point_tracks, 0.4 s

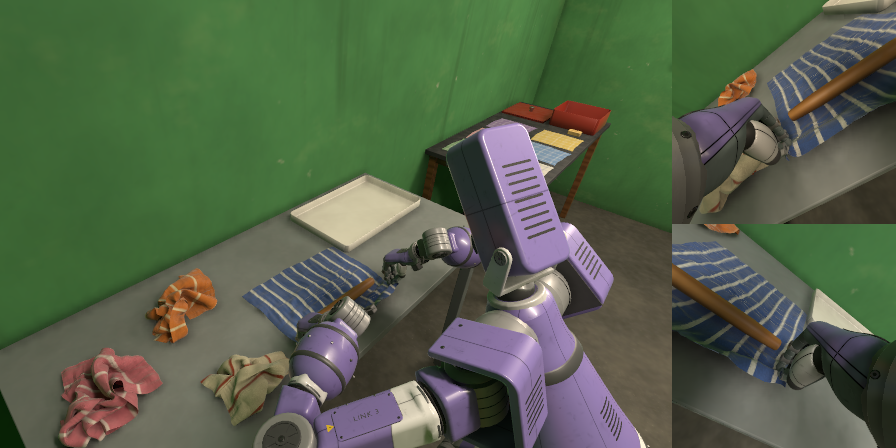R 174 176 1219, -5 83 56, -73 -41 55, 0, tips 15 47 121, 21 56 124, 4 56 124, -13 53 122. L -49 307 999, -5 82 56, 73 42 -55, 0, tips 14 -50 120, 21 -55 125, 5 -51 123, -12 -51 122. Base. Camera 1702, 5 -83 -56
0: (396.9, 249.3, 1.152)
1: (394.3, 282.0, 1.214)
2: (389.0, 278.8, 1.225)
3: (0.015, 0.047, 0.121)
4: (0.021, 0.056, 0.124)
5: (0.004, 0.056, 0.124)
6: (-0.013, 0.053, 0.122)
10: (316.5, 311.7, 0.932)
11: (318.2, 347.4, 0.994)
12: (312.6, 342.8, 1.005)
13: (0.014, -0.050, 0.120)
14: (0.021, -0.055, 0.125)
15: (0.005, -0.051, 0.123)
16: (-0.012, -0.051, 0.122)
base: (0.000, 0.000, 0.000)

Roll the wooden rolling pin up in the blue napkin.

0: (396.9, 248.4, 1.153)
1: (394.3, 281.1, 1.214)
2: (389.0, 277.9, 1.225)
3: (0.016, 0.054, 0.118)
4: (0.021, 0.049, 0.122)
5: (0.004, 0.053, 0.123)
6: (-0.013, 0.052, 0.122)
10: (315.2, 310.5, 0.932)
11: (317.0, 346.2, 0.994)
12: (311.5, 341.6, 1.005)
13: (0.018, -0.064, 0.112)
14: (0.020, -0.042, 0.119)
15: (0.005, -0.047, 0.121)
